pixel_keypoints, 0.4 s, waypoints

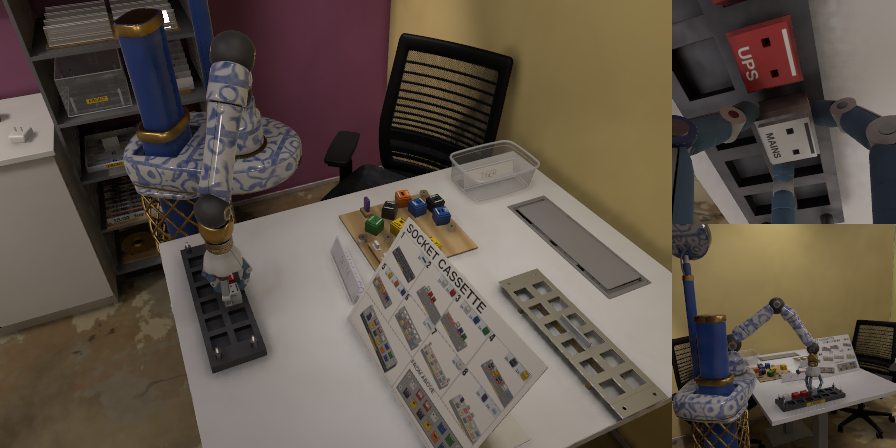R -256 161 1229, 1 75 66, 93 24 -29, 43, tips 0 -30 146, 26 14 146, -25 14 146. Base. Camera 962, -2 -77 -64

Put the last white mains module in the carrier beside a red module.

R387550506385599504403607508t500512496i486490494m512491495 B500500500
